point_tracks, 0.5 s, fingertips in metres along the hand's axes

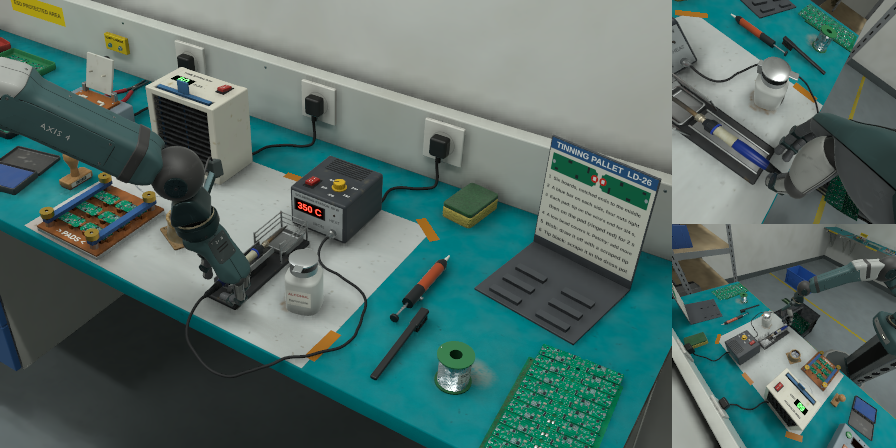R -186 93 1318, -29 47 84, 74 66 -11, 28, tips 15 25 124, 24 69 125, 6 68 125. Base. Camera 917, 0 -80 -60
0: (231.6, 248.2, 1.217)
1: (206.7, 271.3, 1.320)
2: (228.8, 291.6, 1.315)
3 thumb: (0.015, 0.025, 0.124)
4 index: (0.024, 0.069, 0.125)
5 middle: (0.006, 0.068, 0.125)
base: (0.000, 0.000, 0.000)

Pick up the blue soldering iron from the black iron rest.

0: (229.8, 252.0, 1.230)
1: (205.4, 274.7, 1.333)
2: (227.2, 294.8, 1.328)
4 index: (0.024, 0.068, 0.126)
